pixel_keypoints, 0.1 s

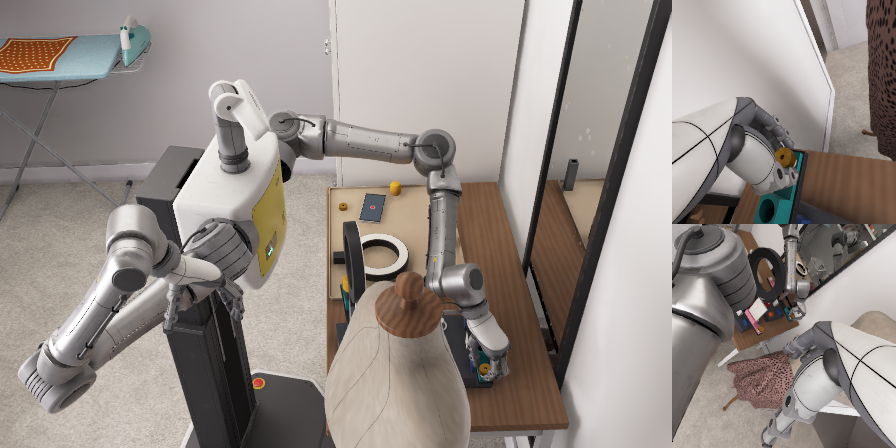R -246 167 1263, -5 88 48, 88 -19 43, 104, tips 9 -10 133, 25 112 135, 7 113 135, -11 113 131. L 352 346 1664, 1 75 66, -64 -50 59, 27, tips 15 -29 134, 26 -70 136, 7 -75 136, -11 -46 60. Base. Camera 1515, -4 -76 -65

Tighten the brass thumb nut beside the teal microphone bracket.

R361553500t500500500i500500500m500500500r500500500 L652667499634710496657720503t499503500i500493500m500497499r500502506 B500500500
